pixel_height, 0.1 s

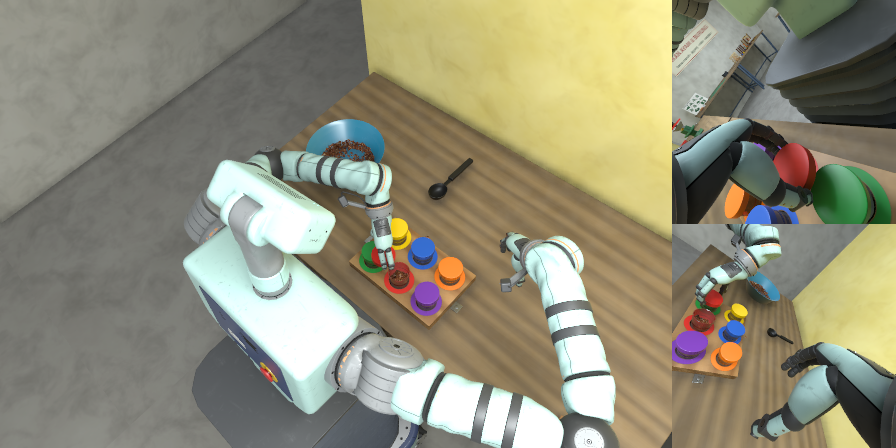R 224 1038 543, -1 100 0, -17 0 99, 68, tips 13 -1 105, 18 80 105, 3 80 105. L -44 1182 669, -1 100 0, -22 0 97, 54, tips 13 -6 105, 18 -72 106, 4 -72 106. Base. Camera 1292, -11 83 54, 99 13 0

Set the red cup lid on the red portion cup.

R511264254500500500499t500500500i500500500m500500500 L394263103500506499485t500493500i500505500m500502499 B500500500
